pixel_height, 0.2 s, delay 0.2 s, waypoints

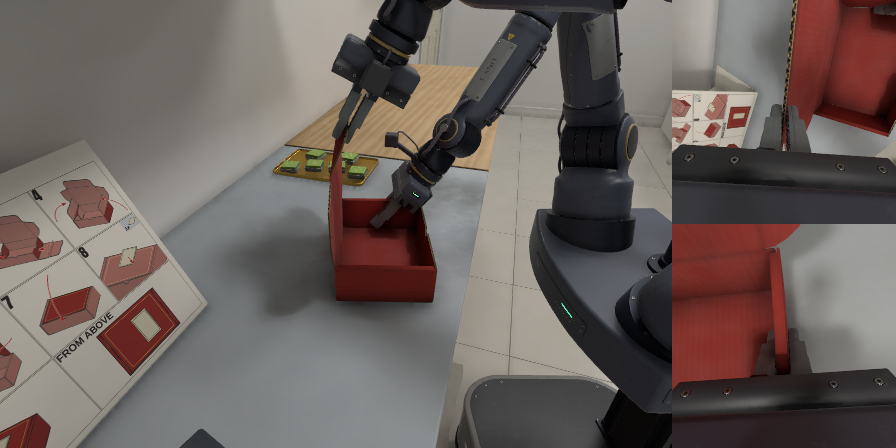R 75 445 739, -62 79 3, 6 1 100, 10. L 7 212 601, -47 88 2, 88 47 -5, 5. Base. Camera 468, -1 53 85, 100 2 0

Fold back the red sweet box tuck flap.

R375221014502502503499 L346132254501501500495 B500499500
